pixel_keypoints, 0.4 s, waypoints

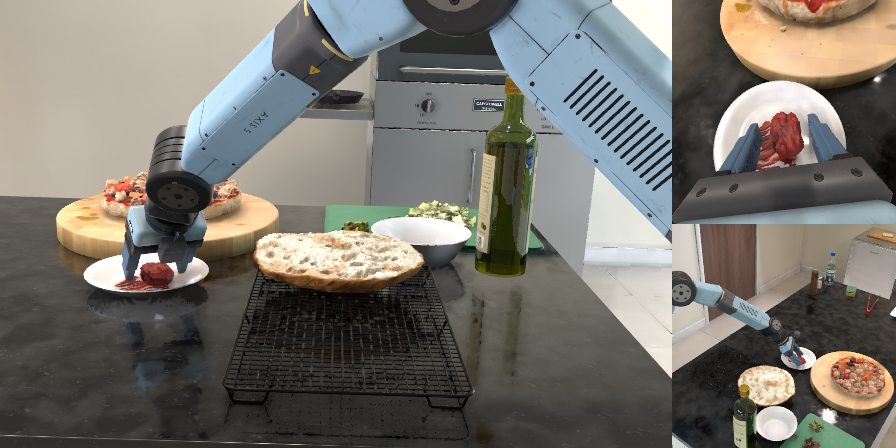R -259 58 1114, -33 55 76, 88 -10 46, 65. Camera 1291, 3 -96 -27

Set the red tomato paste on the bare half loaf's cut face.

R333491501302564508337557494
